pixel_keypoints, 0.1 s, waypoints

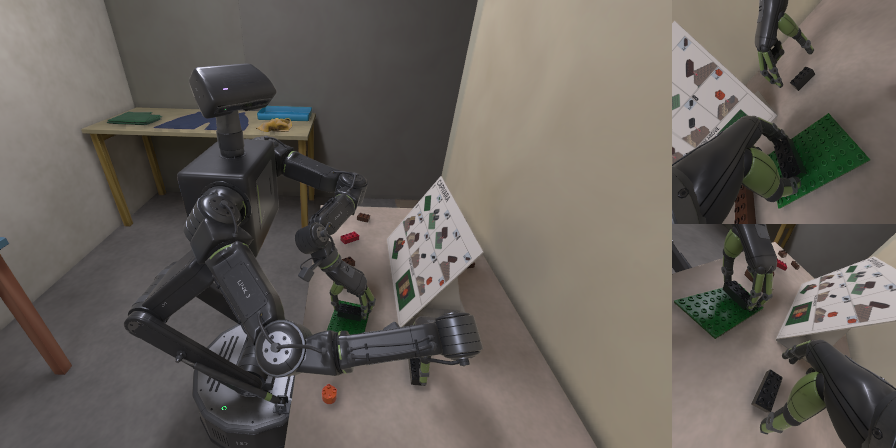R 187 293 721, -3 85 52, 9 -51 85, 94, tips 15 -8 124, 24 101 126, 6 101 126, -10 40 66, -21 39 60. L 35 224 855, -2 85 53, -97 -15 21, 58, tips 15 -14 124, 23 -88 128, 6 -86 126, -11 -43 56, -22 -42 51. Base. Camera 680, 2 -85 -52

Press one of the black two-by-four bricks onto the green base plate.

R592638500586732496579662504m500500500r500500500l500500500 L512577492500623496523631498t501469493i500507500m500525494r500500500l500500500 B500500500
